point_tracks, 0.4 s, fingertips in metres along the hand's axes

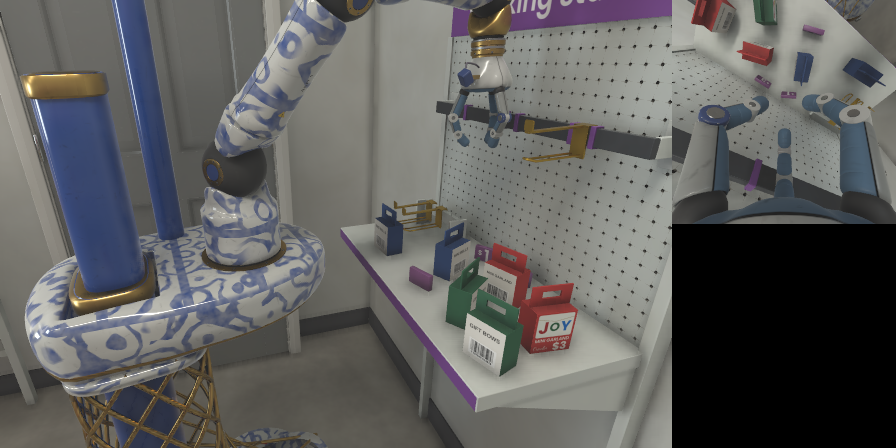R 288 -167 797, 6 95 32, -32 -28 90, 45, tips 0 -28 147, 28 16 146, -27 16 146. Base. Camera 461, -2 -93 -38
0: (485.4, 72.7, 0.759)
1: (493.0, 139.4, 0.767)
2: (471.4, 136.3, 0.827)
3 thumb: (0.000, -0.028, 0.147)
4 index: (0.028, 0.016, 0.146)
5 middle: (-0.027, 0.016, 0.146)
base: (0.000, 0.000, 0.000)

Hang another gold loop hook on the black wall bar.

0: (456.5, 108.6, 0.866)
1: (462.4, 167.0, 0.879)
2: (445.6, 161.4, 0.937)
3 thumb: (0.000, -0.029, 0.147)
5 middle: (-0.027, 0.017, 0.146)
